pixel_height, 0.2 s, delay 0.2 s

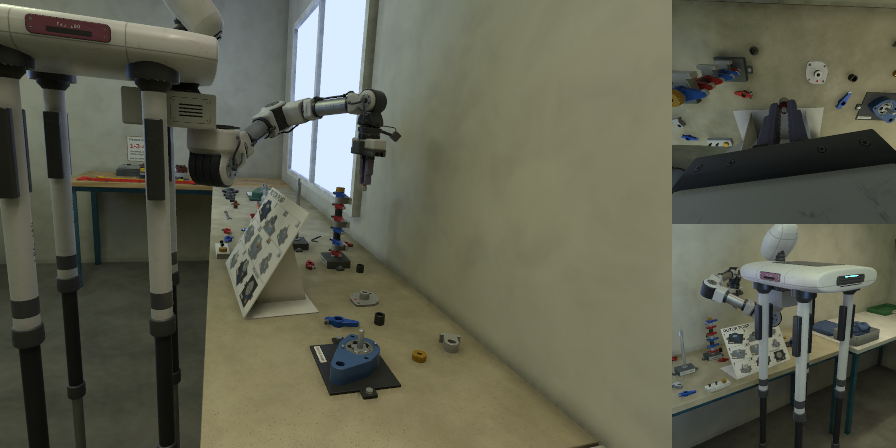R 96 128 1183, 0 100 1, 52 1 -86, 12. Base. Camera 456, 2 22 98, 100 -7 0

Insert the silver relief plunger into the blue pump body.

R361183331499500500496 B500500500
